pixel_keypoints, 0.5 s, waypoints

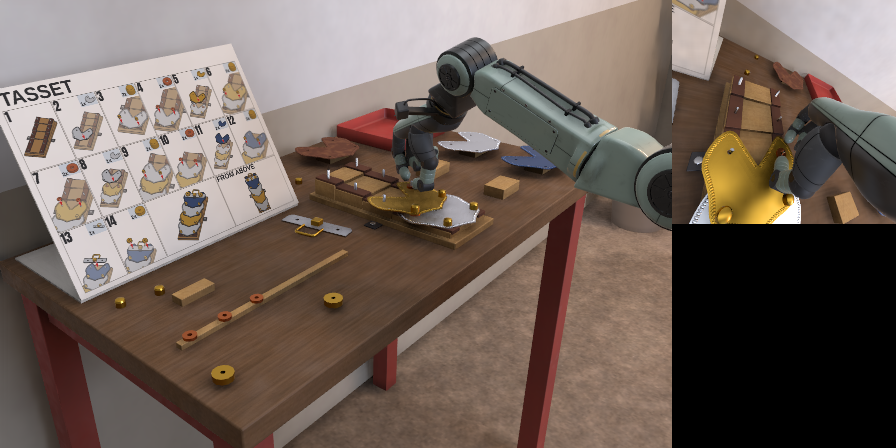R 135 -68 1155, 1 90 44, -32 -41 85, 14, tips 22 32 129, 23 80 130, 8 52 89, -13 49 79. Base. Camera 1277, -1 -90 -43

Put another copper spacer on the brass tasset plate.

R558339447560449447551437452t500500500i500500500m500500500r500500499
